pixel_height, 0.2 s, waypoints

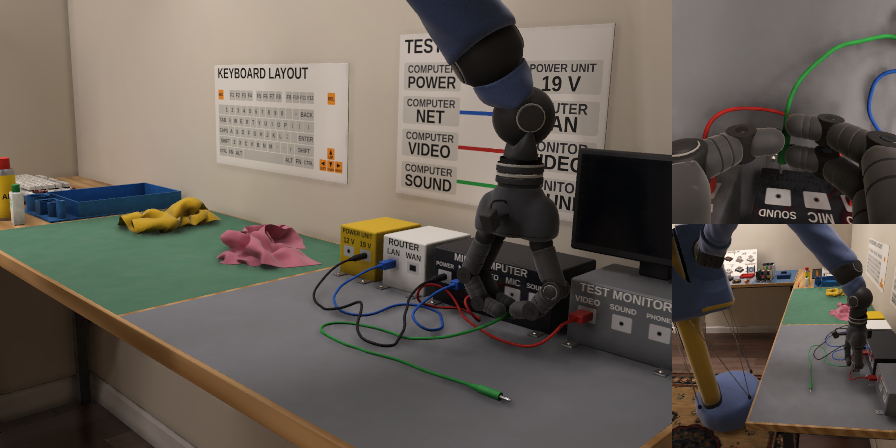R 236 306 894, 0 100 0, -72 0 70, 0, tips 0 -11 158, 15 11 160, -15 12 160. Base. Camera 345, 0 20 98, 100 -1 0

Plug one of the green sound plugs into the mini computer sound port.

R510315038500500500500t500519486i500484490m500483490 B500500500
